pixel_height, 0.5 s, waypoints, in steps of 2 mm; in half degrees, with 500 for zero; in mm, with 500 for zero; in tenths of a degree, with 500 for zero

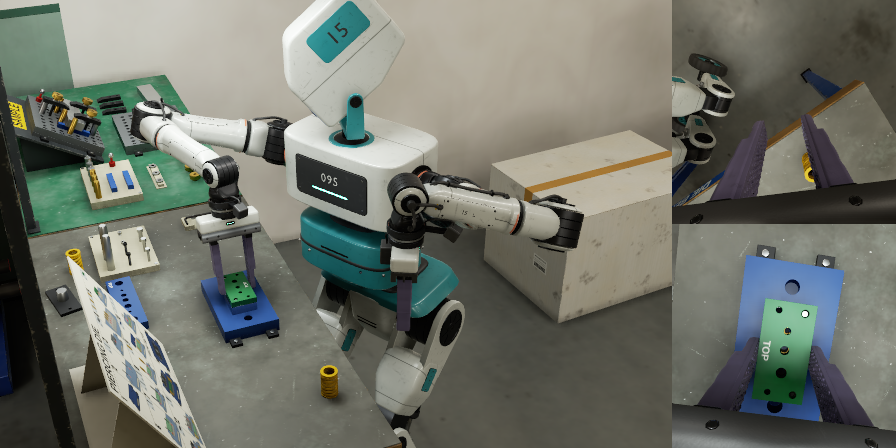R -238 1077 1579, 7 98 -18, -93 0 -37, 56. L 109 975 1317, 0 100 -1, -11 -1 -99, 39. Base. Camera 1994, -1 51 86, 100 2 0

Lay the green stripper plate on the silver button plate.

R236284458500500500515 L403315509 B500500500
